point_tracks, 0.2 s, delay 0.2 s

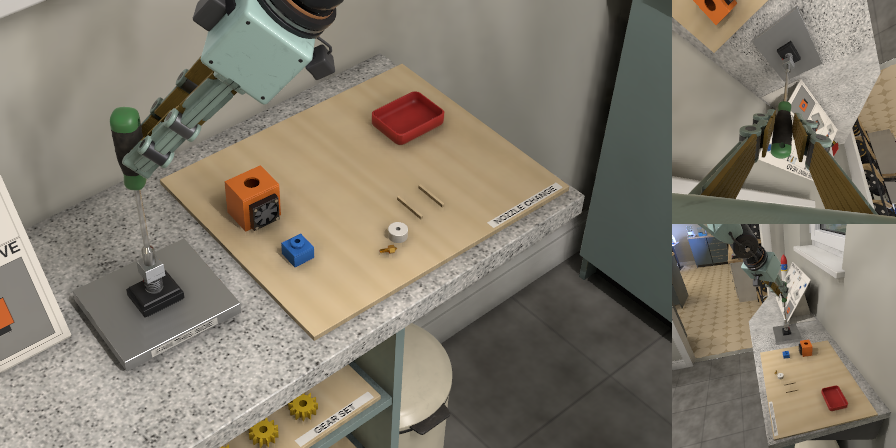R -200 -87 1212, -64 53 56, -7 68 -73, 31. Base. Camera 1053, -1 -72 -70
0: (214.1, 75.9, 1.145)
1: (154.4, 128.1, 1.231)
2: (145.4, 157.8, 1.194)
base: (0.000, 0.000, 0.000)

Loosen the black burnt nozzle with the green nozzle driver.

0: (213.7, 63.7, 1.163)
1: (149.5, 135.5, 1.224)
2: (150.5, 147.0, 1.210)
